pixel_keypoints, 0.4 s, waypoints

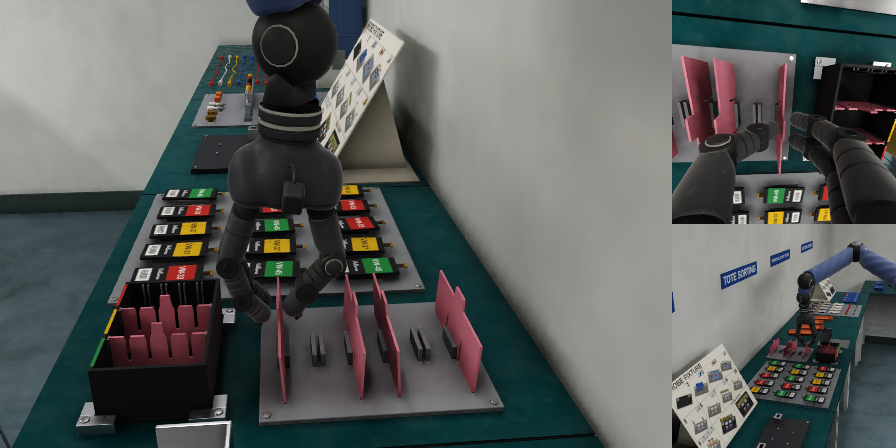R -61 78 694, -9 92 38, -99 -5 -12, 12, tips 0 -18 177, 15 17 178, -15 17 178. Camera 416, 0 -92 -39

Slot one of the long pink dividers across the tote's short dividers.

R448450500450610499432608501t500509500i500490500m500491500
